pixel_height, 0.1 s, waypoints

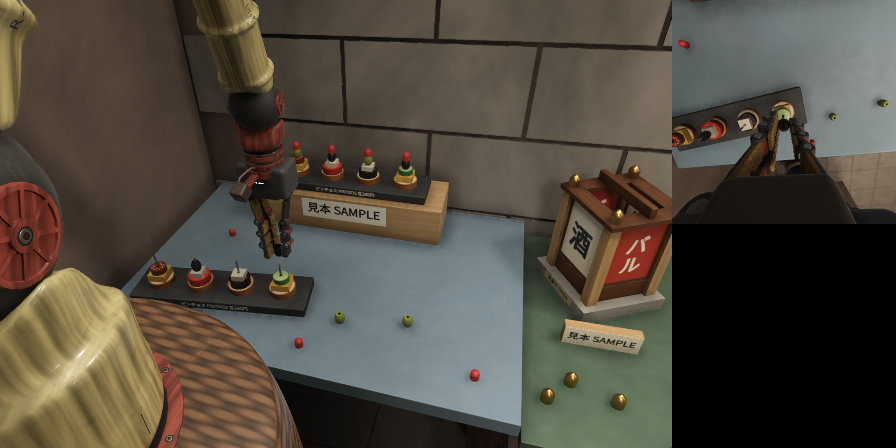R -136 553 717, 0 100 1, 94 0 -35, 17. Base. Camera 685, -3 58 81, 100 5 0

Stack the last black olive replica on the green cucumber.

R276248127499500500497 B501500500
